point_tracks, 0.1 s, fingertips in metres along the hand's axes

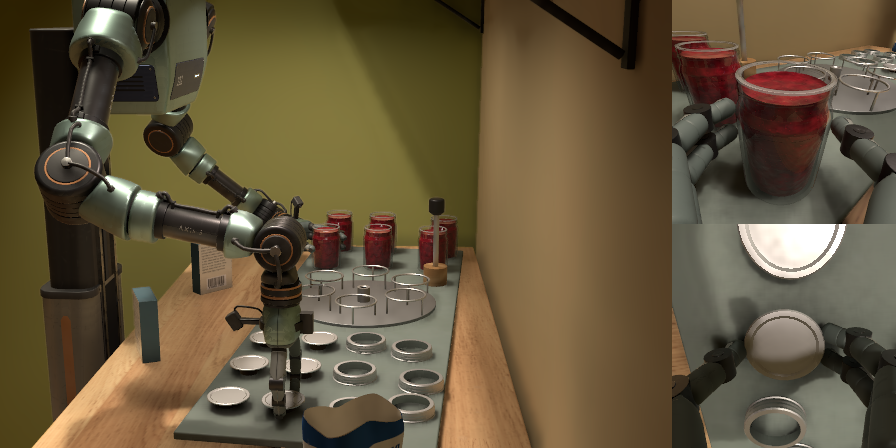R -78 256 1324, 1 97 23, 9 -23 97, 59, tips 0 -39 145, 12 37 146, -12 37 146. L -24 48 2069, 66 29 -70, -75 16 -64, 78, tips 0 48 146, 12 -47 147, -12 -47 147. Base. Camera 587, -1 -97 -23
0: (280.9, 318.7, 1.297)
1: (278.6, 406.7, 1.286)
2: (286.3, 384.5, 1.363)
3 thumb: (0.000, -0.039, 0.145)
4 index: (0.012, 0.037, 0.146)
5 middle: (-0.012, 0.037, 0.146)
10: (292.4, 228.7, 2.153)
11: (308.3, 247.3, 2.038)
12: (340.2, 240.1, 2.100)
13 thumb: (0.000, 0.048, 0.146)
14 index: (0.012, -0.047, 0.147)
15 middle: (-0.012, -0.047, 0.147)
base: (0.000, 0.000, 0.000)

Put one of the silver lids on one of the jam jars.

0: (280.9, 318.7, 1.297)
1: (279.3, 404.5, 1.293)
2: (285.6, 386.4, 1.356)
3 thumb: (0.000, -0.036, 0.146)
4 index: (0.012, 0.035, 0.146)
5 middle: (-0.012, 0.035, 0.147)
10: (292.0, 228.6, 2.154)
11: (310.0, 246.7, 2.042)
12: (337.8, 240.4, 2.097)
13 thumb: (0.000, 0.041, 0.146)
14 index: (0.012, -0.039, 0.147)
15 middle: (-0.012, -0.039, 0.147)
